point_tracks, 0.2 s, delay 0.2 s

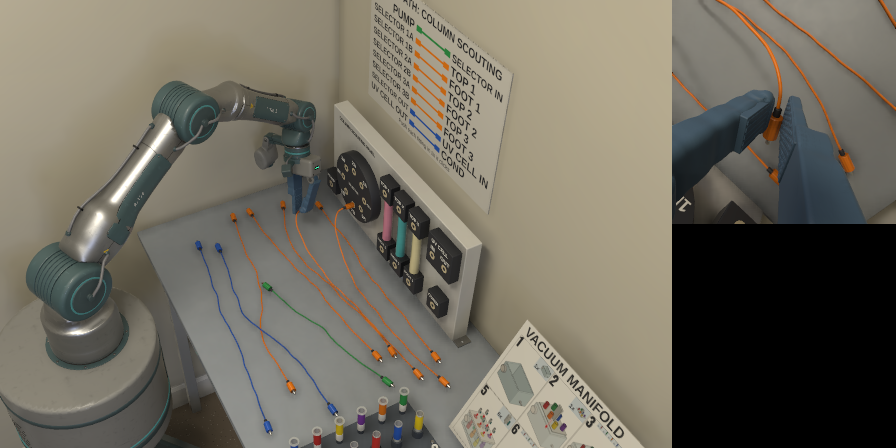R -94 -40 2043, 1 90 43, -81 -24 53, 11. Base. Camera 1451, 0 -73 -69
0: (296.8, 163.4, 1.992)
1: (303.1, 208.8, 2.035)
2: (293.6, 206.1, 2.051)
base: (0.000, 0.000, 0.000)

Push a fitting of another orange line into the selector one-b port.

0: (298.0, 157.2, 1.993)
1: (308.9, 203.6, 2.019)
2: (302.7, 202.4, 2.038)
